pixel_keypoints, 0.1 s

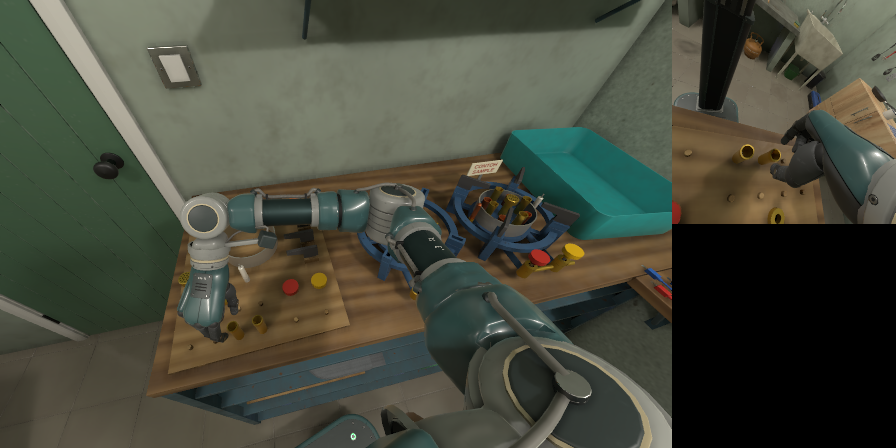R -211 193 496, 0 67 74, -13 74 -66, 20, tips 14 22 125, 15 72 126, 6 43 74, -10 40 66, -21 39 60. Base. Head -28 48. Camera 582, 0 -67 -75

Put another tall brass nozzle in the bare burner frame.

R376615549400642533393664548t501507500i500493500m500500500r500500500l500500500 B500500500
